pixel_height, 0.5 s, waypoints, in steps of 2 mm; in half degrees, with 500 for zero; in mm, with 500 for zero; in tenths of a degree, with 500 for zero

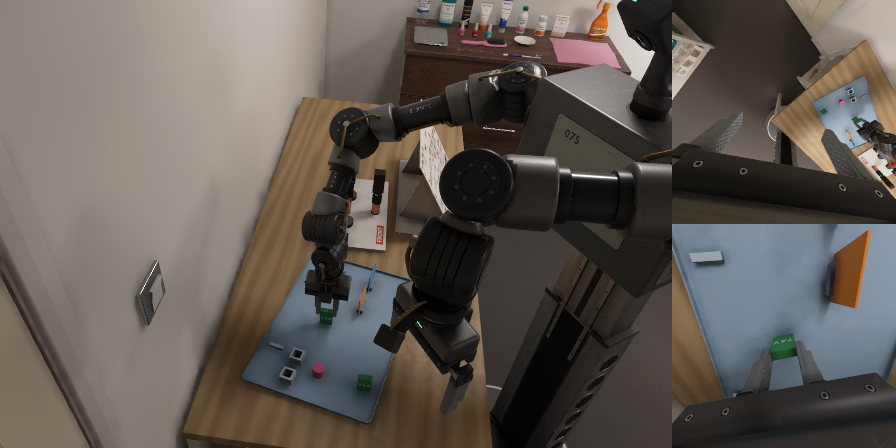R 28 1113 928, 0 100 0, 99 0 -17, 33. L 144 614 418, 0 100 0, -46 0 89, 110. Base. Camera 1952, 3 66 75, 100 -5 0

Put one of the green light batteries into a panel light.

R314236474500558500489 L422367669500500500500 B500500500
